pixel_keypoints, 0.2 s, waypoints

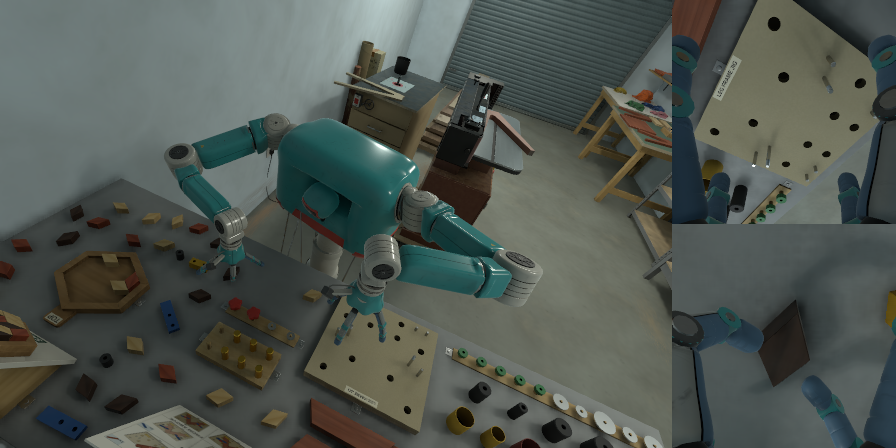R -334 149 1050, -20 72 66, -32 -68 65, 40, tips 0 -26 111, 96 0 109, 0 27 111, -96 0 108. L 46 221 765, -19 73 65, -80 -50 33, 126, tips 0 73 123, 73 0 123, 0 -73 123, -73 0 123. Base. Camera 893, 19 -73 -66

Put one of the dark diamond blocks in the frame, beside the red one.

R396533507396579510395561503t500505500i499500501m500495500r500500500 L532594500494612500545669501 B500500500
